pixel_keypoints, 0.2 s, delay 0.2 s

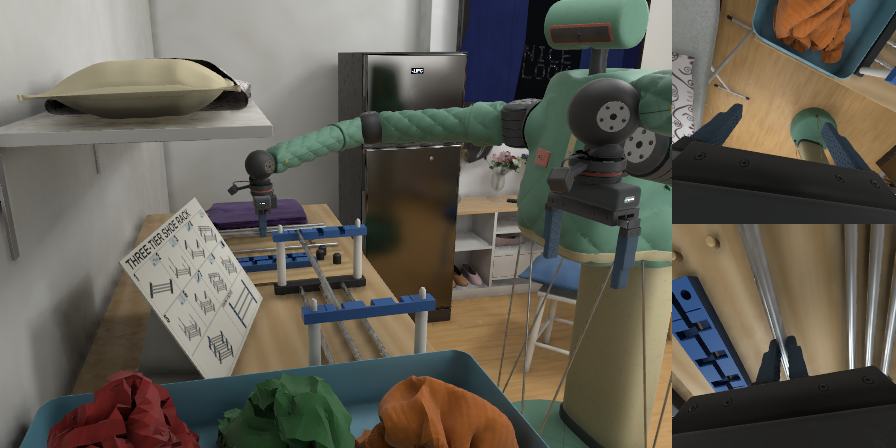R -223 25 1665, 0 95 30, -20 -29 93, 11. L 347 56 766, 1 95 30, -40 -27 88, 110. Base. Camera 590, -1 -95 -30

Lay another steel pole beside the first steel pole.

R434426453435487457436484452 L756433500 B500500500
